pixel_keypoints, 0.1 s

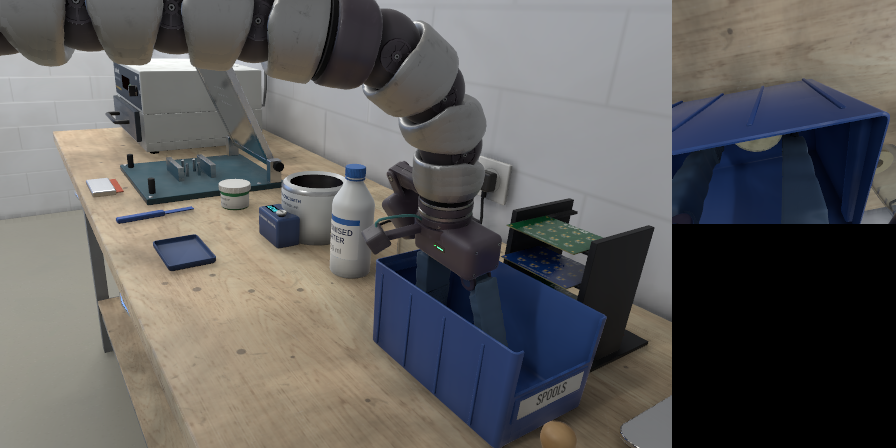R 135 151 705, 3 88 48, -52 -40 76, 99. Camera 416, 4 -93 -37

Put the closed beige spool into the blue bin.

R604545496629695496570622497
